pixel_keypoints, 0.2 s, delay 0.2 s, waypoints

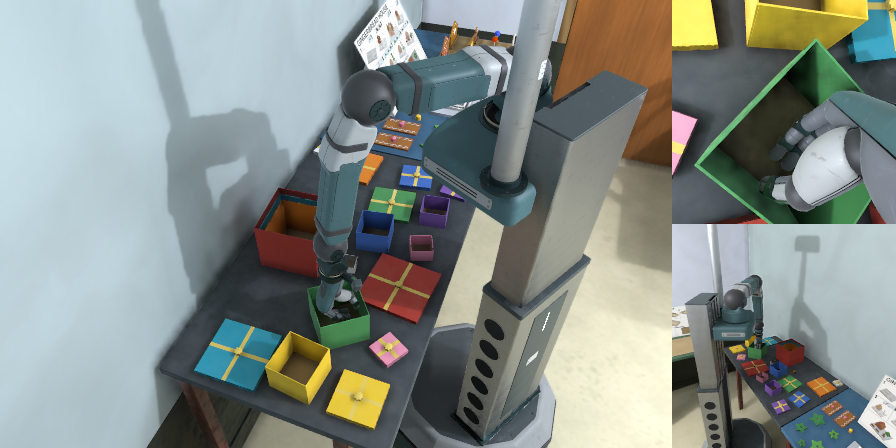R 35 210 1419, 61 41 68, -73 62 29, 18, tips 15 30 124, 21 63 125, 4 63 125. Base. Camera 1213, -4 -70 -71

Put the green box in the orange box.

R483604504518623505509634503t500500500i500502500m500502500 B500500500
